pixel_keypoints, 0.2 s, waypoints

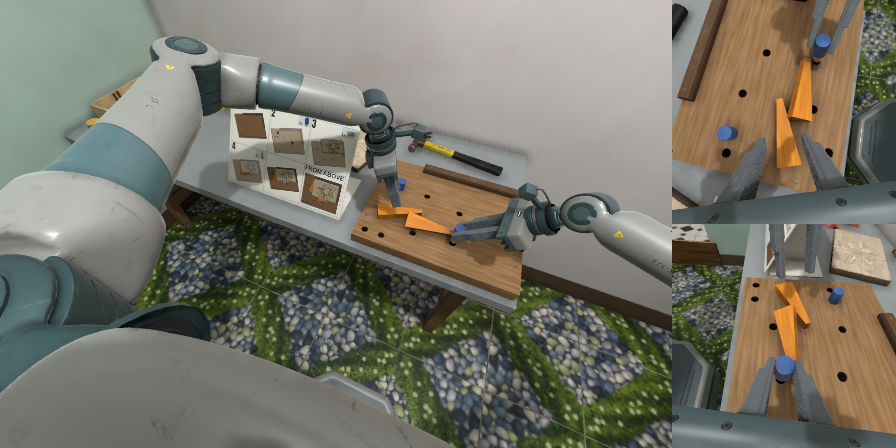R 326 20 718, -53 16 83, 56 -67 49, 27. L 165 -82 757, 34 58 74, -8 80 -59, 52. Base. Camera 684, 0 -59 -81

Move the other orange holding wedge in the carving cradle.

R667508486621513511625508490 L549427553558485548557457545 B500500500
